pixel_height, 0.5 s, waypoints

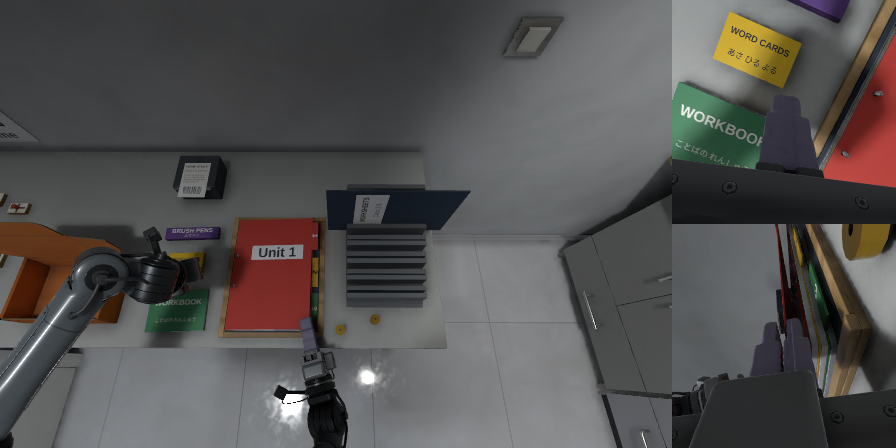R -72 802 95, -25 2 97, 9 100 0, 7. L -353 738 211, -16 92 35, 96 7 26, 0. Base. Head 0 66. Camera 844, 0 91 41, 100 0 0

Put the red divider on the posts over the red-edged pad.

R313327042500500500502 L188269106500500500501 B500500500
